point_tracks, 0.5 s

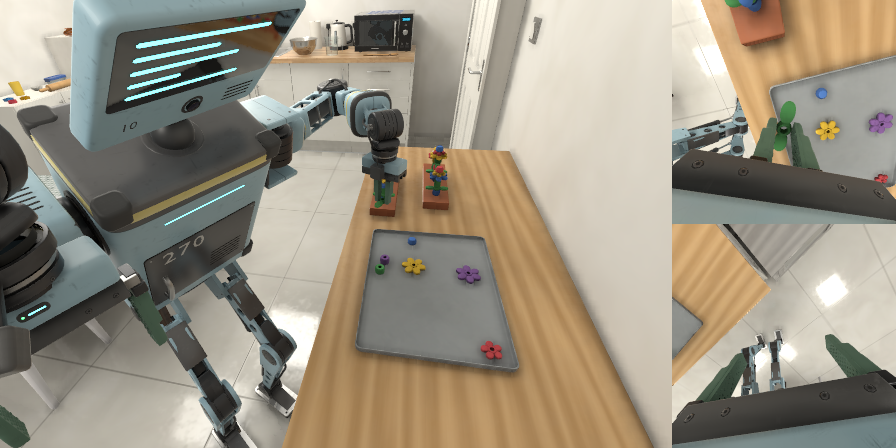R -225 140 311, 5 81 58, -64 47 -61, 110. L 132 -73 943, 5 82 57, 79 32 -52, 21. Base. Camera 1429, -5 -81 -58
0: (12.8, 282.1, 0.241)
1: (158.9, 327.6, 0.350)
2: (4.6, 433.9, 0.271)
10: (383.3, 157.2, 0.874)
11: (388.5, 198.9, 0.932)
12: (375.8, 194.9, 0.953)
base: (0.000, 0.000, 0.000)

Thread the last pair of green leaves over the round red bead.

0: (12.9, 282.0, 0.241)
1: (158.8, 327.6, 0.350)
2: (4.5, 433.9, 0.271)
10: (382.9, 131.6, 0.958)
11: (387.8, 170.8, 1.019)
12: (375.8, 168.7, 1.035)
